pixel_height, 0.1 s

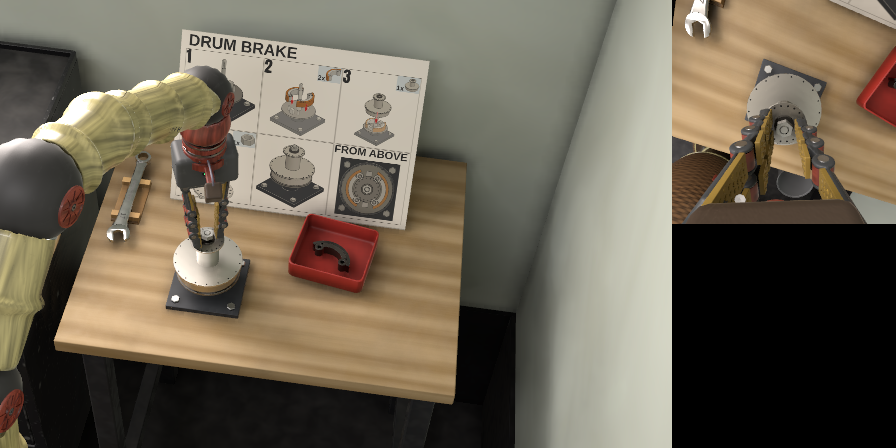R -114 1300 1123, 0 100 0, 96 0 27, 25. Base. Camera 1447, 5 75 66, 100 -7 0

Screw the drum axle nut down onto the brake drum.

R206227147500442500500
